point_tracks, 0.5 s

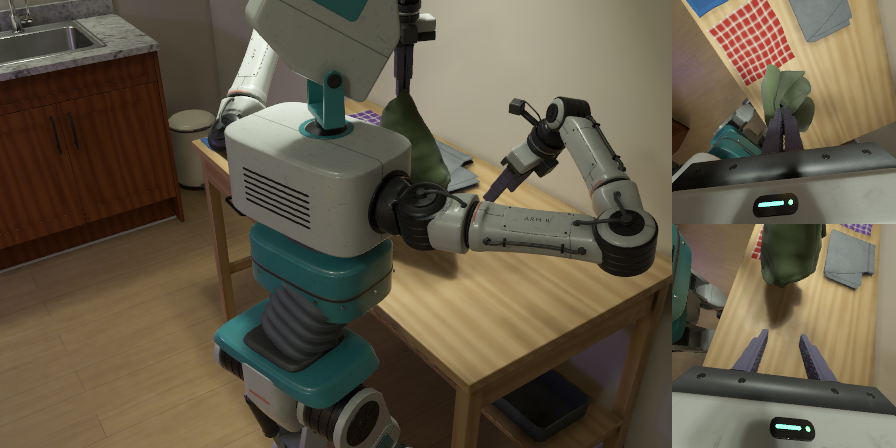R 346 -69 1440, -27 48 83, 78 -41 48, 58. L 152 -302 1562, 3 85 53, 98 -14 17, 4. Base. Camera 1771, -2 -85 -53
0: (528.6, 158.0, 1.340)
1: (487.5, 197.3, 1.421)
2: (512.1, 183.1, 1.459)
10: (403.1, 38.0, 1.498)
11: (406.6, 89.7, 1.564)
12: (396.7, 90.8, 1.560)
base: (0.000, 0.000, 0.000)

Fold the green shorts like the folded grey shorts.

0: (531.4, 175.5, 1.340)
1: (484.4, 207.9, 1.423)
2: (512.0, 193.0, 1.463)
10: (407.6, 38.6, 1.489)
11: (410.5, 91.2, 1.551)
12: (401.6, 91.2, 1.552)
